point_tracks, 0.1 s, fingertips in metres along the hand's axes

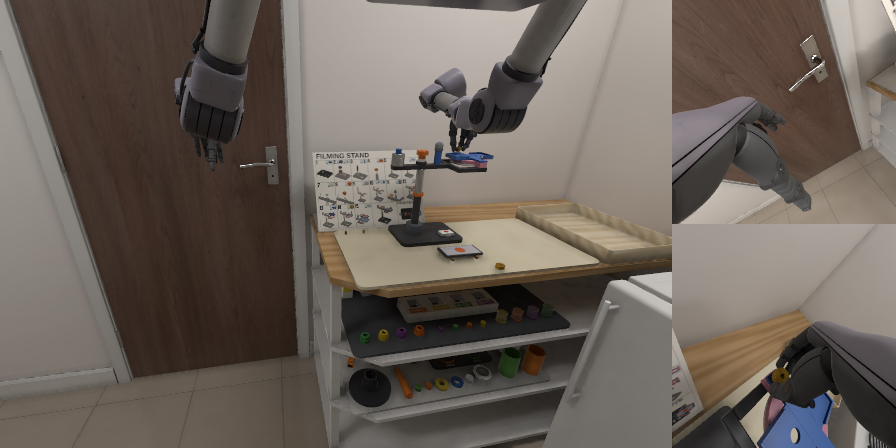R 422 -266 1081, -1 93 38, 83 -20 52, 21, tips 16 28 125, 22 64 125, 5 64 125, -12 43 56, -28 40 51. L -370 -188 958, -1 92 38, 19 38 -91, 96, tips 15 12 123, 26 -105 124, 5 -106 125, -16 -106 122, -40 -102 103. Base. Camera 471, 1 -92 -38
0: (462.8, 109.1, 1.036)
1: (453.3, 146.5, 1.070)
2: (460.8, 145.6, 1.092)
3 thumb: (0.016, 0.028, 0.125)
4 index: (0.022, 0.064, 0.125)
5 middle: (0.005, 0.064, 0.125)
6 ring: (-0.012, 0.043, 0.056)
7 little: (-0.028, 0.040, 0.051)
10: (208.6, 120.7, 0.912)
11: (211.2, 165.8, 0.906)
12: (217.2, 158.2, 1.011)
13 thumb: (0.015, 0.012, 0.123)
14 index: (0.026, -0.105, 0.124)
15 middle: (0.005, -0.106, 0.125)
16 ring: (-0.016, -0.106, 0.122)
17 little: (-0.040, -0.102, 0.103)
base: (0.000, 0.000, 0.000)

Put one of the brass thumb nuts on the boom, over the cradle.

0: (462.7, 108.8, 1.035)
1: (455.8, 146.6, 1.062)
2: (457.9, 144.8, 1.101)
3 thumb: (0.015, 0.024, 0.125)
4 index: (0.022, 0.068, 0.125)
5 middle: (0.005, 0.068, 0.125)
6 ring: (-0.012, 0.042, 0.056)
7 little: (-0.027, 0.039, 0.051)
10: (208.7, 120.8, 0.912)
11: (211.3, 165.9, 0.906)
12: (217.3, 158.2, 1.011)
